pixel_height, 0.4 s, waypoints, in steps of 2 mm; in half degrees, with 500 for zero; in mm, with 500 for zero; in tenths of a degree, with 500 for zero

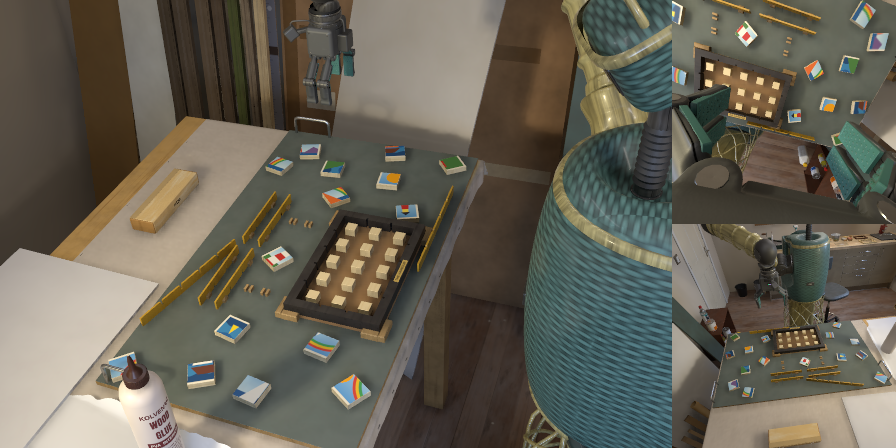R -67 769 1385, 0 100 0, 38 0 93, 112. Base. Camera 2073, -5 63 77, 100 8 0

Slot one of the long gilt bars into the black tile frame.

R319097645500489500500 B500500501
